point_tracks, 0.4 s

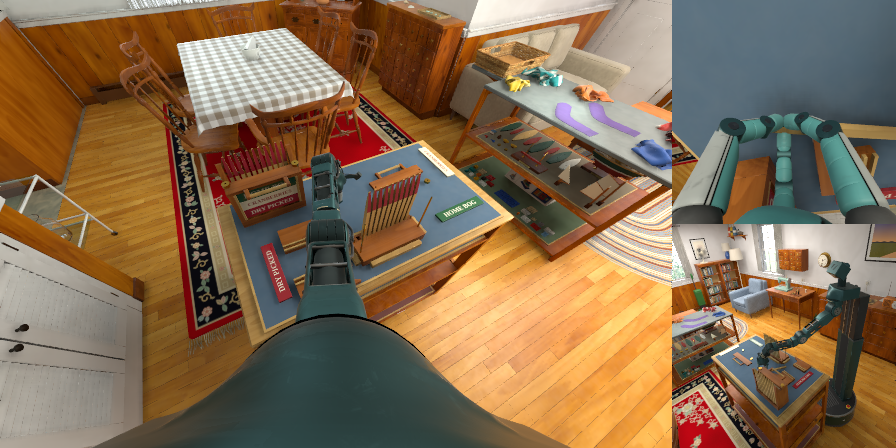R -16 -86 902, -3 58 81, -34 76 -55, 7, tips 0 -9 149, 6 4 151, -16 9 152. Base. Camera 1583, 0 -59 -81
0: (331.2, 177.5, 0.804)
1: (332.0, 198.1, 0.909)
2: (329.5, 203.1, 0.894)
3: (0.000, -0.009, 0.149)
4: (0.006, 0.004, 0.151)
5: (-0.016, 0.009, 0.152)
base: (0.000, 0.000, 0.000)

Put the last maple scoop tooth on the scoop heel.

0: (329.3, 177.7, 0.745)
1: (339.8, 193.7, 0.854)
2: (337.2, 198.2, 0.849)
3: (0.000, -0.006, 0.148)
4: (-0.003, -0.001, 0.145)
5: (-0.004, 0.003, 0.146)
